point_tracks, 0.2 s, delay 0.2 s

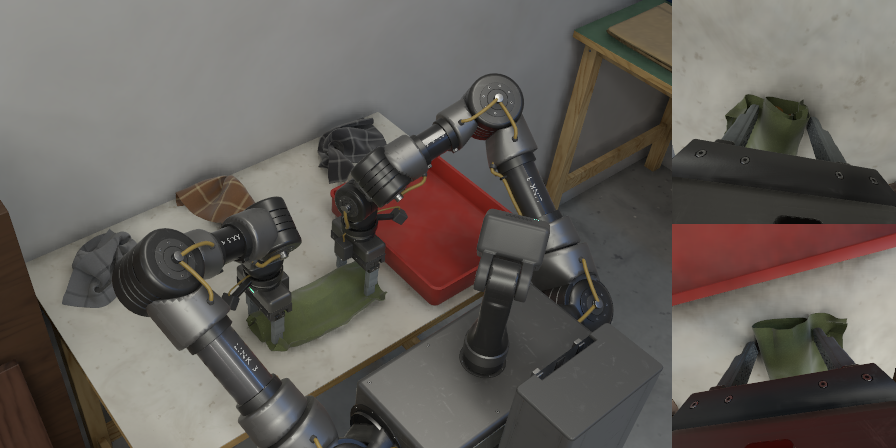R 38 101 1627, -3 72 69, 60 57 -57, 79. L -131 184 1531, -3 72 69, -60 -57 56, 68. Base. Camera 1212, 3 -72 -69
0: (357.6, 230.5, 1.544)
1: (339.3, 259.4, 1.655)
2: (369.9, 289.6, 1.599)
10: (262.6, 278.4, 1.448)
11: (251.3, 307.2, 1.556)
12: (277.6, 337.5, 1.507)
base: (0.000, 0.000, 0.000)

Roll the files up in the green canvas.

0: (356.9, 229.9, 1.545)
1: (339.6, 259.6, 1.654)
2: (368.2, 288.0, 1.602)
10: (262.8, 278.8, 1.448)
11: (252.5, 308.6, 1.554)
12: (276.9, 336.8, 1.508)
